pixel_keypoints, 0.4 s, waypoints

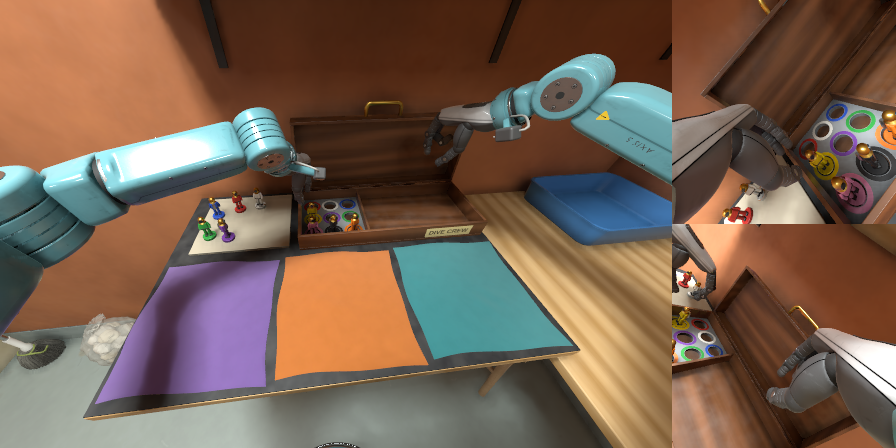R 218 -154 499, -16 53 83, -52 -76 38, 11, tips 15 28 124, 16 65 125, 7 44 74. L -81 -75 546, 0 64 77, -13 76 -64, 28, tips 15 -26 124, 22 -68 126, 4 -68 125. Base. Head -3 43. Camera 426, 0 -73 -68

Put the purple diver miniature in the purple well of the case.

R631316500602403497591388503t500500500i500500500m500500499 L376398425394477435401459431t500500500i500500500m500499500 B500500500 E500499
